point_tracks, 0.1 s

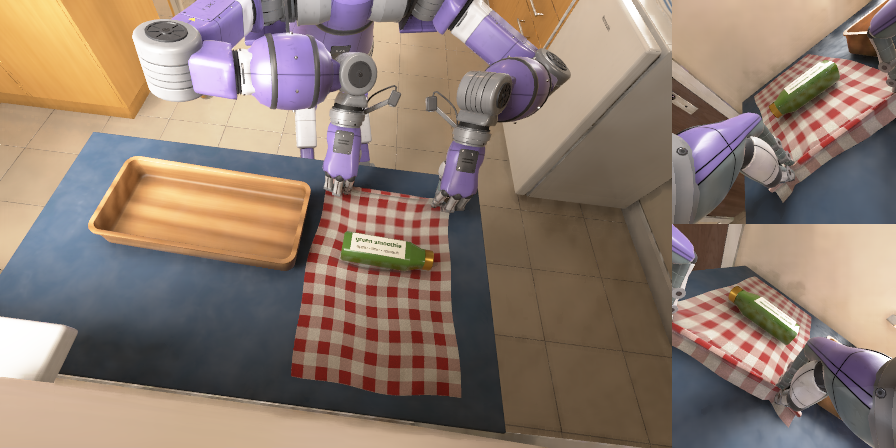R 18 -77 700, -5 48 88, -16 86 -48, 0, tips 14 38 125, 20 51 126, 4 50 125, -12 47 122. L 215 -45 694, -5 48 87, 16 -86 48, 0, tips 15 -36 125, 22 -49 125, 4 -48 125, -12 -47 122. Base. Camera 597, 5 -49 -87
0: (348.5, 148.2, 0.595)
1: (344.4, 182.8, 0.705)
2: (343.0, 190.5, 0.695)
3: (0.014, 0.038, 0.125)
4: (0.020, 0.051, 0.126)
5: (0.004, 0.050, 0.125)
6: (-0.012, 0.047, 0.122)
10: (459.1, 164.8, 0.589)
11: (437.7, 197.3, 0.699)
12: (437.6, 205.3, 0.690)
13: (0.015, -0.036, 0.125)
14: (0.022, -0.049, 0.125)
15: (0.004, -0.048, 0.125)
16: (-0.012, -0.047, 0.122)
base: (0.000, 0.000, 0.000)

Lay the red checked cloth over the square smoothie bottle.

0: (347.8, 142.9, 0.563)
1: (343.6, 180.1, 0.673)
2: (342.2, 188.1, 0.664)
3: (0.016, 0.056, 0.118)
4: (0.020, 0.041, 0.122)
5: (0.004, 0.047, 0.123)
10: (465.8, 161.1, 0.557)
11: (442.3, 195.8, 0.667)
12: (442.3, 204.1, 0.658)
13: (0.017, -0.054, 0.119)
14: (0.020, -0.039, 0.122)
15: (0.004, -0.044, 0.123)
